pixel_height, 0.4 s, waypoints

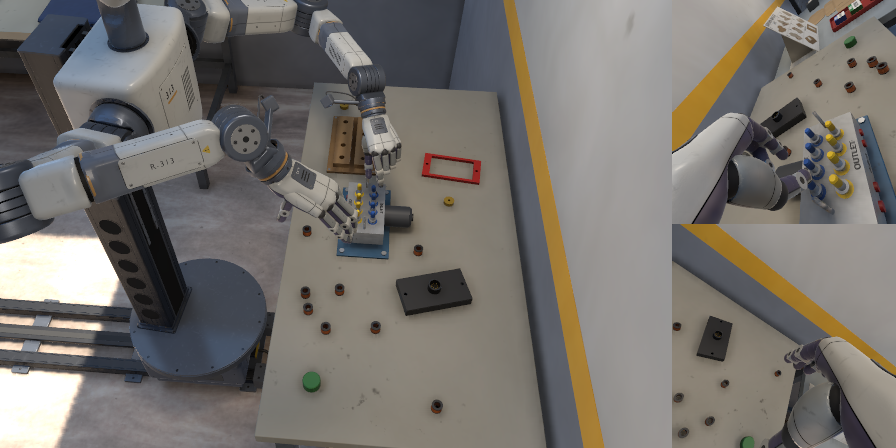R -33 772 641, 0 100 0, 99 0 -17, 96, tips 15 -12 123, 21 106 124, 4 106 125, -13 107 122, -28 104 102. L 98 1020 989, 7 97 -25, -26 26 93, 8, tips 31 -37 124, 15 -77 127, 6 -43 84, -10 -39 69, -21 -39 60. Base. Camera 1144, 0 77 63, 100 0 0

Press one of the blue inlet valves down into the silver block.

R315220372 L376174124500500500519t525433450i511434471m499395524r492395529l479422530 B500500500
